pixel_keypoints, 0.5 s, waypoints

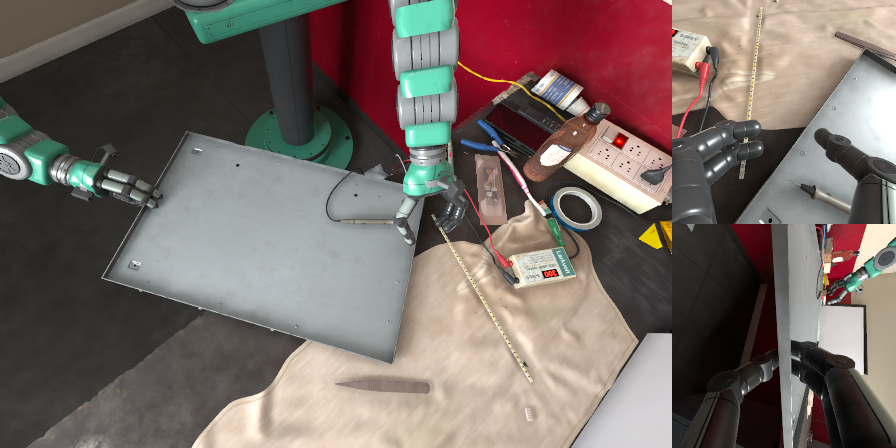R -388 -50 696, 90 36 24, 36 -30 -88, 0, tips 0 -10 145, 12 6 146, -12 6 146. L 181 18 631, 16 86 48, -93 29 -22, 53, tips 0 41 142, 12 -30 132, -12 -28 131. Camera 1395, 2 -40 -92

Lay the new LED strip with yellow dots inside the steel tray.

R255430499317466500316461500t500515492i500492497m500487494 L605428466589510514608498503t500485488i500514499m500513500
